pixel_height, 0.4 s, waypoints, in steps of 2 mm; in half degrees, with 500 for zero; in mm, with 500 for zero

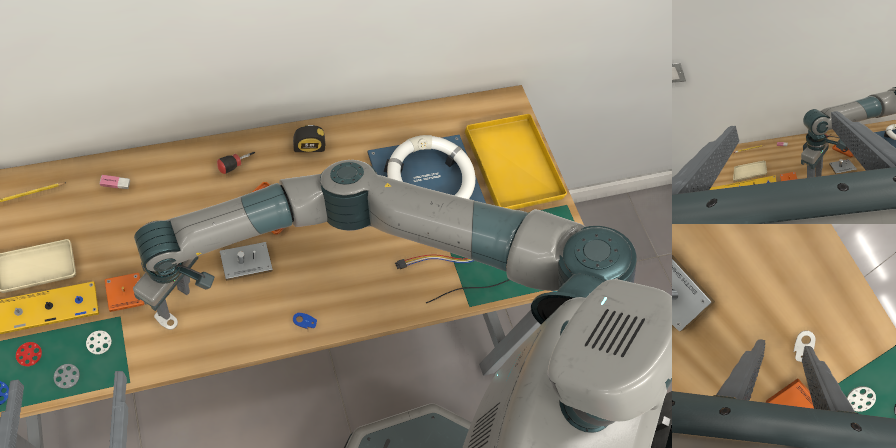R -181 1445 543, 0 100 0, -54 0 -84, 52. L -261 1051 265, -8 14 99, 99 -9 9, 128. Camera 2284, 9 89 45, 100 -10 0

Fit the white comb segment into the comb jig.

R167315419500502500500 L067386616500500500500
